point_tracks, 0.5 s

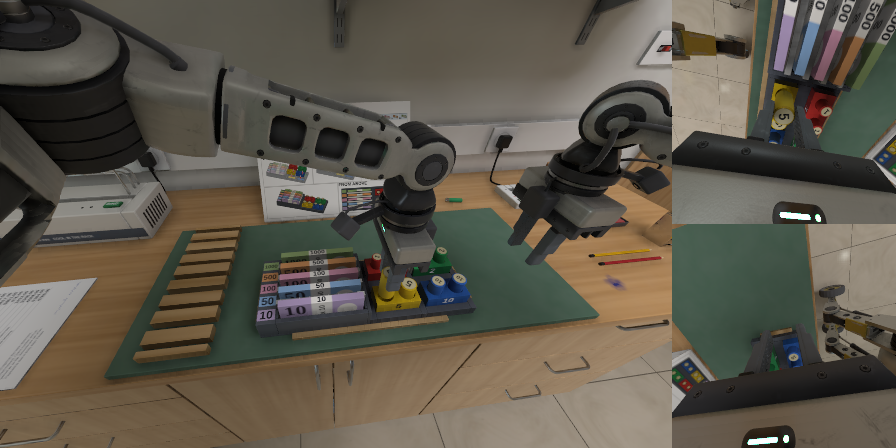R 314 40 400, 0 76 65, 12 64 -76, 33. L 89 85 402, 0 76 65, -12 -64 76, 27. Base. Camera 436, 0 -76 -65
0: (570.6, 184.0, 0.322)
1: (514.1, 235.9, 0.420)
2: (537.2, 259.1, 0.380)
10: (401.7, 217.9, 0.324)
11: (384.9, 263.0, 0.420)
12: (393.1, 286.0, 0.384)
base: (0.000, 0.000, 0.000)

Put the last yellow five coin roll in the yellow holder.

0: (571.1, 184.1, 0.322)
1: (514.3, 235.9, 0.420)
2: (537.4, 259.2, 0.379)
10: (399.9, 224.9, 0.332)
11: (386.0, 273.8, 0.417)
12: (389.4, 283.4, 0.402)
